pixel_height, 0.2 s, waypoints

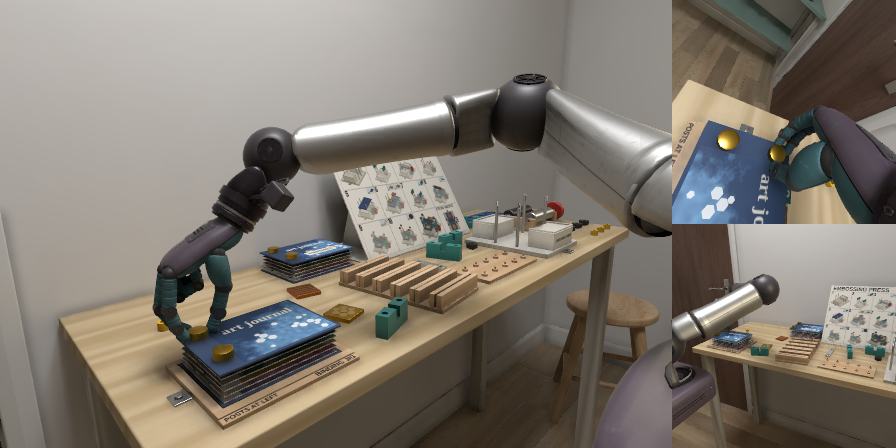R -181 235 505, -1 100 0, -90 -1 -44, 17, tips 17 32 124, 24 66 126, 6 61 125, -10 43 56, -22 42 51. Base. Camera 298, -1 21 98, 100 3 0

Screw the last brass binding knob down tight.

R198324064500500500501t500499500i500501501m500501500r500499500l500501501 B500500500
